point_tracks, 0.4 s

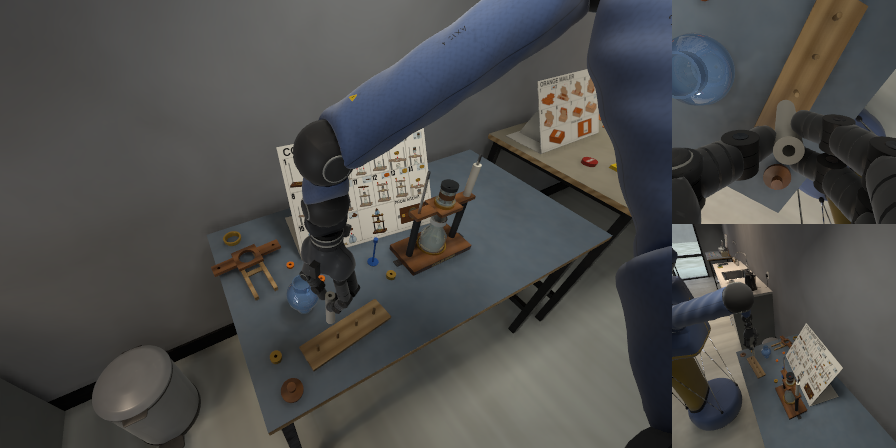R -16 159 679, 0 73 68, 85 36 -39, 8, tips 0 -16 176, 15 15 178, -15 14 178. Base. Head -10 43. Camera 774, 0 -73 -69
0: (326.7, 259.9, 0.597)
1: (322.6, 292.3, 0.685)
2: (333.4, 298.1, 0.674)
3: (0.000, -0.016, 0.176)
4: (0.015, 0.015, 0.178)
5: (-0.015, 0.014, 0.178)
base: (0.000, 0.000, 0.000)
head: (-0.178, 0.752)

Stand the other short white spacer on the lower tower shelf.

0: (358.5, 209.0, 0.599)
1: (352.5, 248.9, 0.684)
2: (360.4, 252.4, 0.676)
3: (0.000, -0.005, 0.171)
4: (0.015, 0.006, 0.174)
5: (-0.015, 0.004, 0.174)
